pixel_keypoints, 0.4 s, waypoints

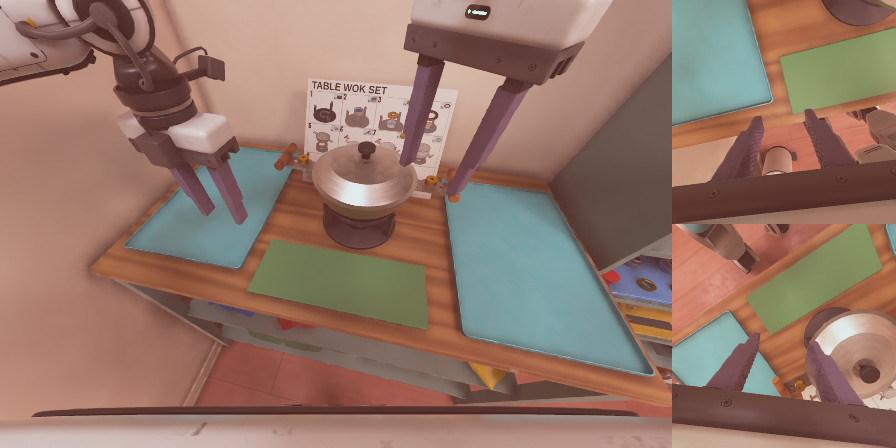R 126 -72 293, 0 64 77, -61 -60 51, 66. L -199 -23 395, 0 64 77, 96 23 -19, 58. Base. Head 0 50. Camera 495, 0 -64 -77

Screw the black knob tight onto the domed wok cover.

done
